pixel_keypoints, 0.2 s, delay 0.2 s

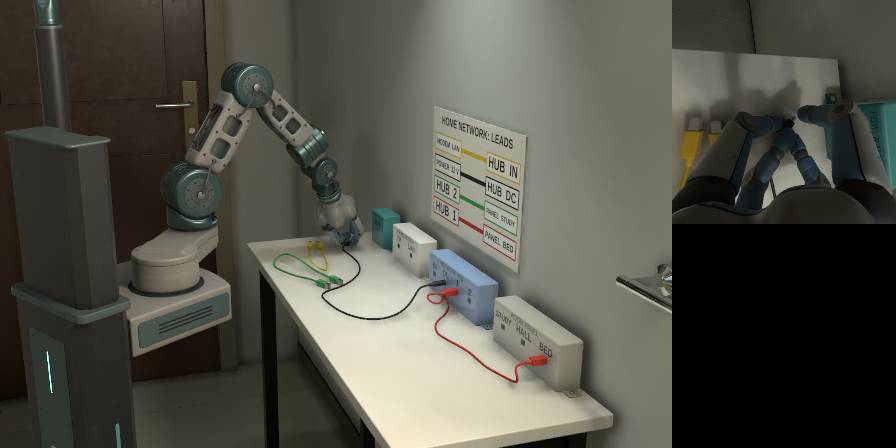R 29 40 2202, 27 68 68, 86 14 -49, 15, tips 0 -17 160, 37 0 157, 0 17 158, 7 0 143. Base. Camera 666, 0 -96 -28

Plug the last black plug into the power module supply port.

R499471500503519500518522498t500498498i501500500m500500500r500500501 B500500500
